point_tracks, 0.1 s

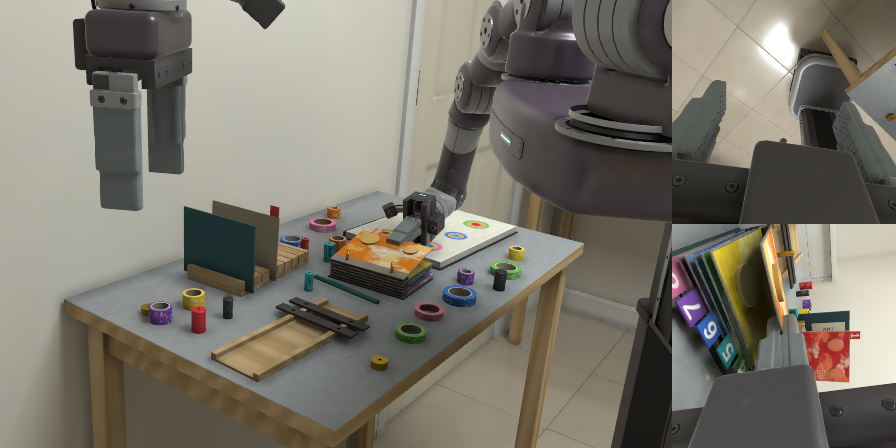R 110 33 1345, -54 44 -72, -6 -87 -48, 1. L -147 -39 566, -6 95 32, 8 -32 95, 94. Base. Camera 515, 6 -95 -32
0: (424.1, 213.4, 1.431)
1: (395.0, 246.0, 1.350)
2: (394.8, 236.4, 1.340)
10: (141.1, 12.2, 0.527)
11: (166.9, 156.1, 0.619)
12: (118.3, 193.3, 0.512)
base: (0.000, 0.000, 0.000)

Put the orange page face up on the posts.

0: (424.0, 213.9, 1.432)
1: (395.0, 249.1, 1.353)
2: (394.7, 233.9, 1.338)
10: (141.2, 12.2, 0.527)
11: (166.9, 156.1, 0.619)
12: (118.3, 193.4, 0.512)
